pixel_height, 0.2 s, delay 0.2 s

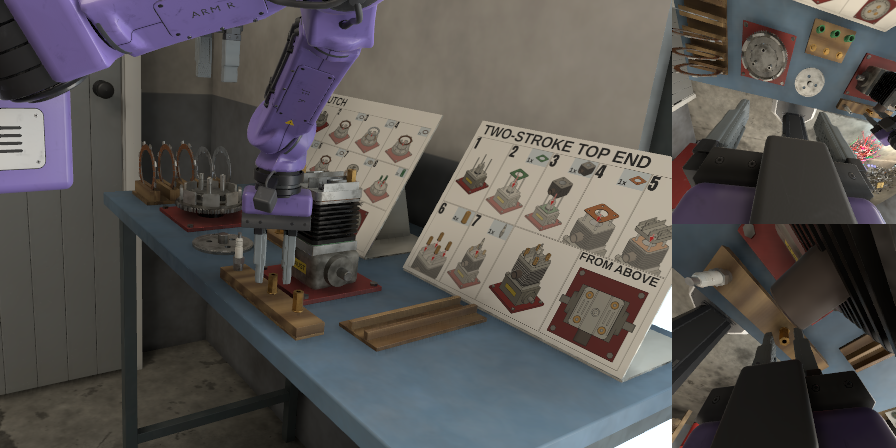R -65 322 836, 0 100 1, 100 0 8, 28. L -220 67 1183, 0 100 0, 61 0 -79, 94. Base. Camera 371, 2 28 96, 100 -8 0

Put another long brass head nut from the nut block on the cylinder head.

R272272049500500500472 L215072304 B500500500
